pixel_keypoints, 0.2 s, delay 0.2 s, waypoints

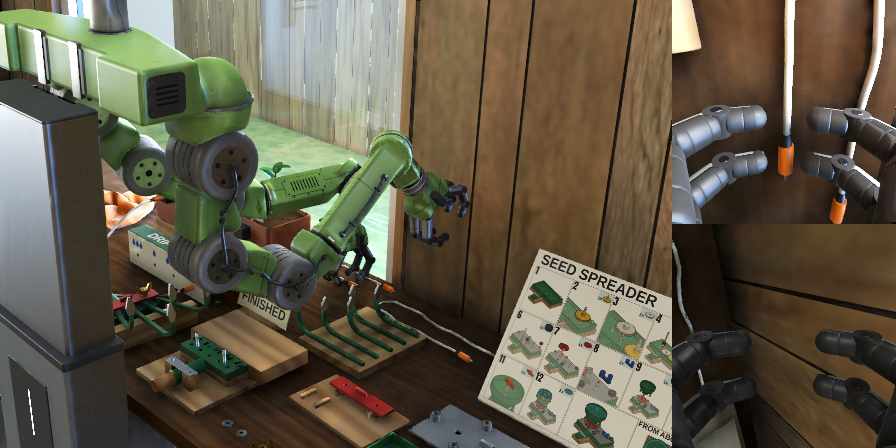R 229 2 1894, 51 52 68, 56 -80 20, 41, tips 19 -29 131, 18 29 130, -18 29 131, -18 -29 131. L 23 133 2146, -3 92 40, 75 -24 61, 26, tips 18 22 131, 18 -20 130, -18 -20 130, -18 20 131. Base. Camera 1798, 2 -92 -40

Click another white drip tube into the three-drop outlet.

R585452500602520500620480500t500499500i500500500m500501500r500500500 L511519502515586500503592503t500497499i500503499m500503499r500497499 B501500500
